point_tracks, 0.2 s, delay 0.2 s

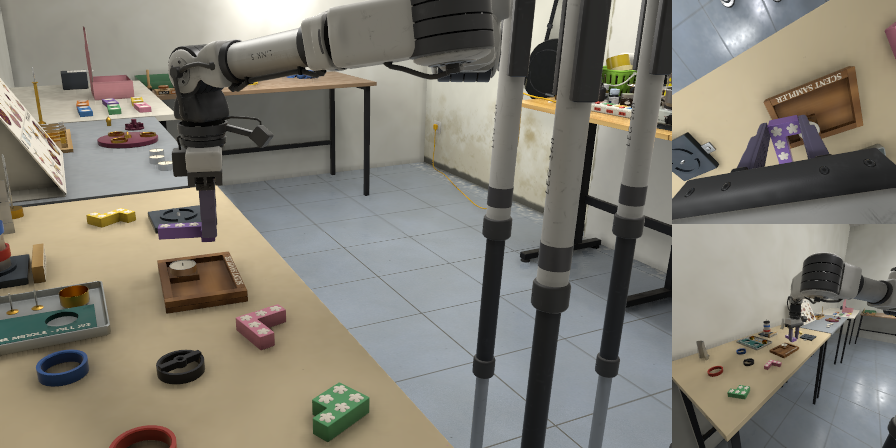R -188 -1 955, 0 94 33, 17 33 -93, 41. Base. Camera 392, -1 -94 -33
0: (203.0, 143.0, 0.915)
1: (208.9, 216.1, 0.983)
2: (208.3, 229.4, 0.927)
base: (0.000, 0.000, 0.000)

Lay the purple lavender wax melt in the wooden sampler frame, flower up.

0: (208.3, 154.5, 0.915)
1: (211.3, 227.5, 0.980)
2: (217.2, 240.1, 0.929)
